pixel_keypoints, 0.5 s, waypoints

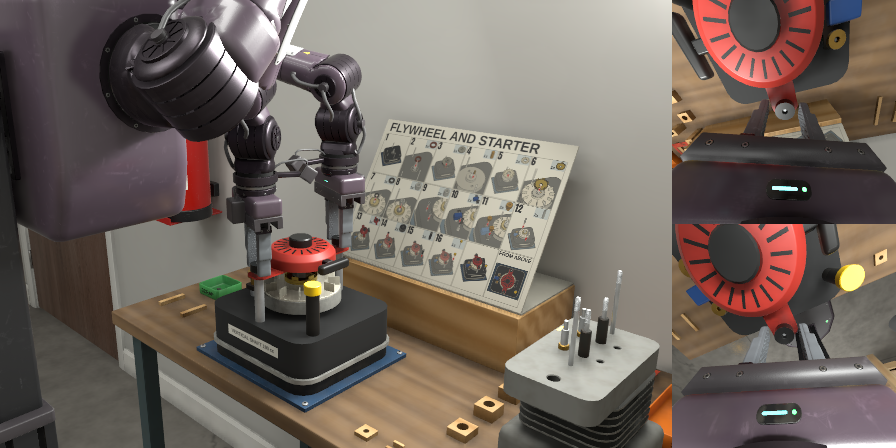R -126 64 1110, 0 95 31, 44 28 -86, 40. L 5 23 1236, 0 95 30, -44 -27 86, 40. Base. Camera 598, 0 -95 -30

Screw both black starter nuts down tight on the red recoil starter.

R420451500418553490426563511 L502421500498514491506522509 B500500500
